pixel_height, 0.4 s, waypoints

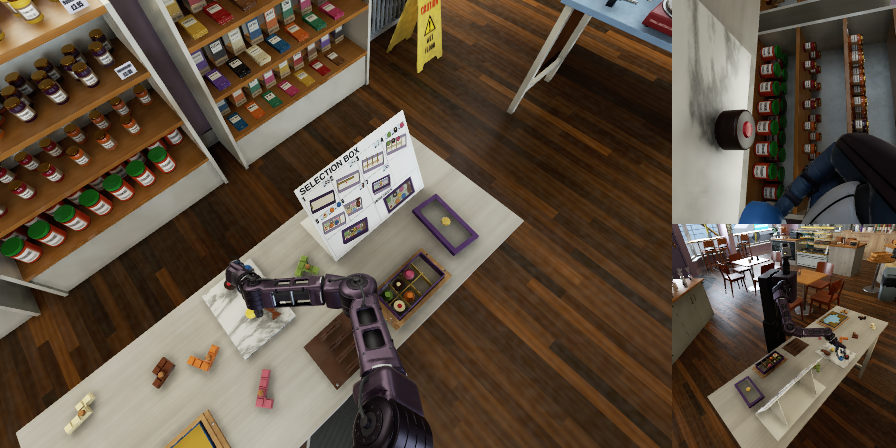R -341 941 302, 4 79 61, -99 -5 13, 14, tips 12 20 104, 13 56 105, 5 37 57, -8 34 51, -17 33 46. Base. Camera 1008, -6 90 43, 100 6 0

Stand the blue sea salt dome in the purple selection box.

R265267098504509530486t501513497i502489497m500500498r500500498l500500498
